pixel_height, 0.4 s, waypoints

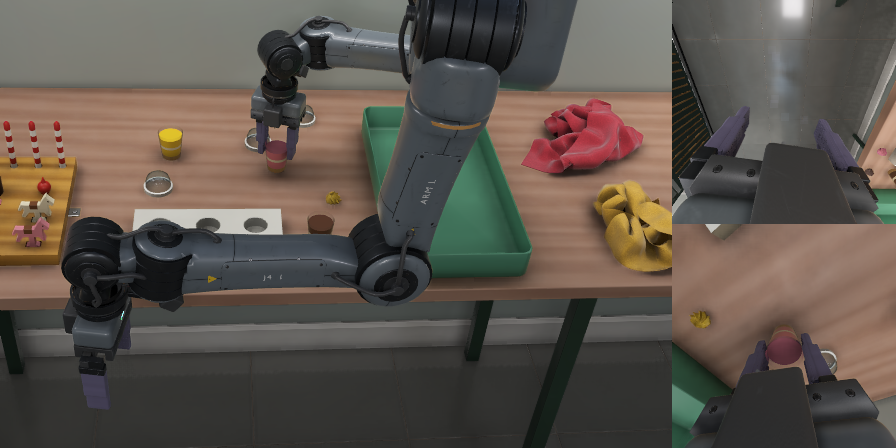R -40 1071 1486, 0 100 0, -97 0 25, 48. L -234 972 825, 0 100 0, 8 0 100, 94. Base. Camera 1132, 5 64 76, 100 -7 0

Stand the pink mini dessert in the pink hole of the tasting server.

R246152088500500500499 L108368160 B500500500
